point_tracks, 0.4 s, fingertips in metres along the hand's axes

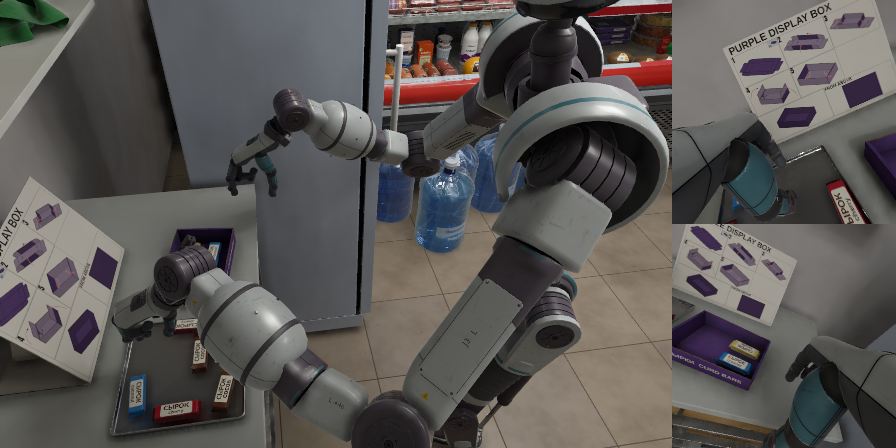R -226 -92 1366, 1 83 56, -100 -3 6, 56, tips 22 6 153, 21 110 155, 9 54 93. L -385 228 1057, -1 64 77, 98 -15 13, 22, tips 21 -29 153, 23 -87 155, 8 -54 93. Base. Camera 948, -1 -76 -65
0: (247.2, 149.0, 1.298)
1: (265.9, 189.5, 1.363)
2: (238.3, 188.8, 1.368)
3 thumb: (0.022, 0.006, 0.153)
4 index: (0.021, 0.110, 0.155)
5 middle: (0.009, 0.054, 0.093)
10: (134.9, 301.7, 0.965)
11: (162.0, 329.7, 1.060)
12: (141.6, 333.2, 1.054)
13 thumb: (0.021, -0.029, 0.153)
14 index: (0.023, -0.087, 0.155)
15 middle: (0.008, -0.054, 0.093)
base: (0.000, 0.000, 0.000)

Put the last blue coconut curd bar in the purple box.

0: (247.1, 148.7, 1.297)
1: (265.7, 189.2, 1.363)
2: (238.2, 188.5, 1.367)
4 index: (0.021, 0.111, 0.155)
5 middle: (0.008, 0.054, 0.093)
10: (115.0, 352.9, 0.901)
11: (143.7, 377.7, 0.997)
12: (121.8, 382.4, 0.989)
14 index: (0.022, -0.087, 0.154)
15 middle: (0.008, -0.054, 0.092)
